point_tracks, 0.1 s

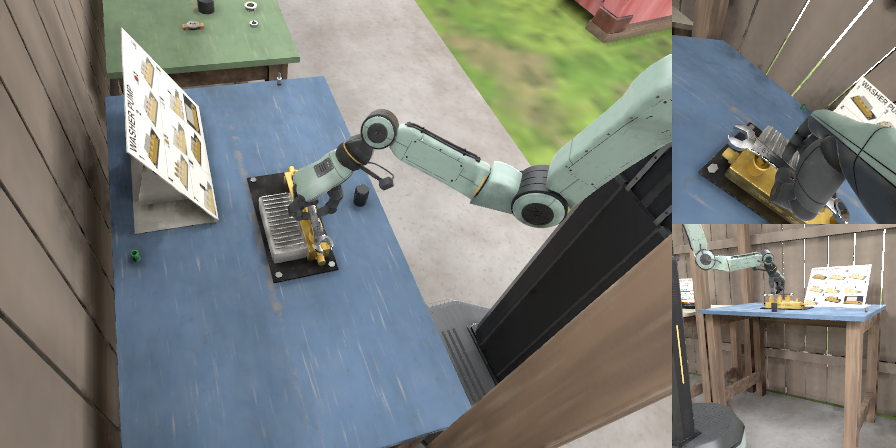R -56 -18 1107, -16 60 78, -93 17 -32, 6, tips 22 37 129, 24 70 131, 8 54 76, -13 52 68. Base. Camera 1817, 11 -59 -80
0: (317.5, 180.0, 1.013)
1: (315.9, 214.4, 1.111)
2: (305.1, 216.3, 1.102)
3: (0.022, 0.037, 0.129)
4: (0.024, 0.070, 0.131)
5: (0.008, 0.054, 0.076)
6: (-0.013, 0.052, 0.068)
base: (0.000, 0.000, 0.000)

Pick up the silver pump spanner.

0: (317.8, 180.0, 1.013)
1: (316.1, 214.3, 1.111)
2: (305.3, 216.2, 1.102)
3: (0.022, 0.036, 0.129)
4: (0.024, 0.071, 0.131)
6: (-0.013, 0.052, 0.067)
